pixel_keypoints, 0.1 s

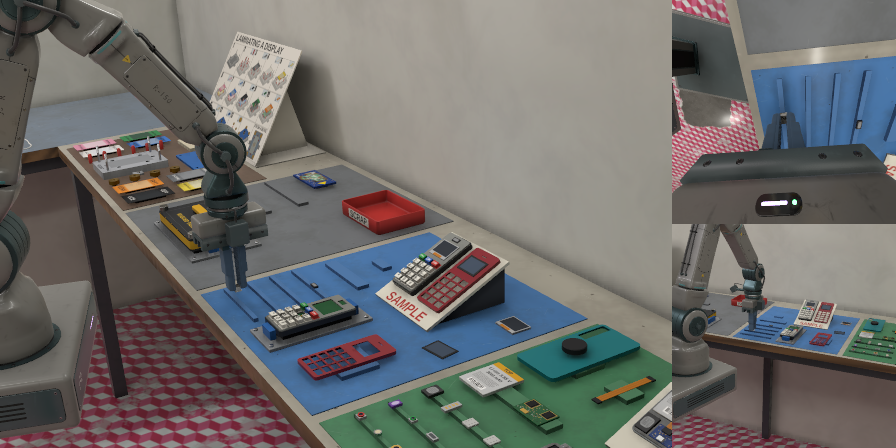R -163 93 1427, 7 93 36, 89 -22 41, 8. Base. Camera 631, -7 -93 -36

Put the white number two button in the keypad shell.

R405467475406574477420569476
